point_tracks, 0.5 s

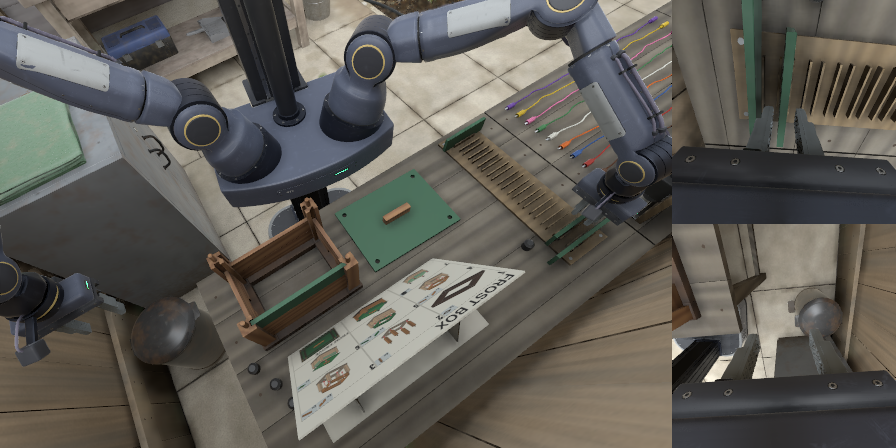R -442 177 603, 9 46 88, -84 51 -19, 56. L 581 -21 749, 19 38 90, -54 -73 42, 23. Base. Camera 777, -9 -46 -88
0: (43.7, 301.3, 0.497)
1: (119.9, 305.6, 0.610)
2: (80.3, 328.7, 0.596)
10: (613.5, 189.6, 0.641)
11: (575.2, 207.6, 0.758)
12: (591.4, 220.9, 0.740)
base: (0.000, 0.000, 0.000)

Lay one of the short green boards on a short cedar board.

0: (43.7, 301.4, 0.497)
1: (119.9, 305.7, 0.610)
2: (80.3, 328.7, 0.595)
10: (601.0, 200.1, 0.674)
11: (566.3, 215.8, 0.792)
12: (581.6, 228.7, 0.773)
